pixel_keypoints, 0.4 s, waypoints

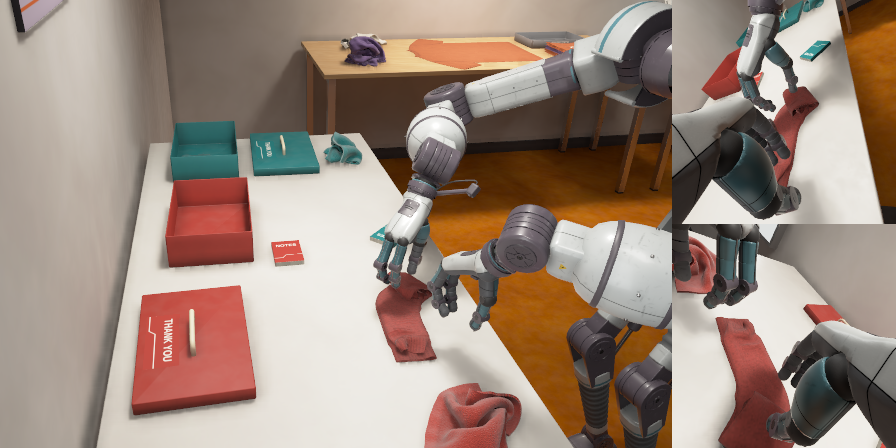R 144 104 1340, -5 90 44, -66 30 -69, 49, tips 21 24 153, 30 93 155, 6 93 155. L 238 167 1171, -3 88 47, 63 38 -68, 41, tips 22 -27 153, 29 -89 155, 6 -89 154. Base. Camera 789, 2 -88 -47

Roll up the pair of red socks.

R596488544590561528573565533t500501500i500498500m500498500 L633550500636641502613620498t500500500i500500500m500500500 B500500500
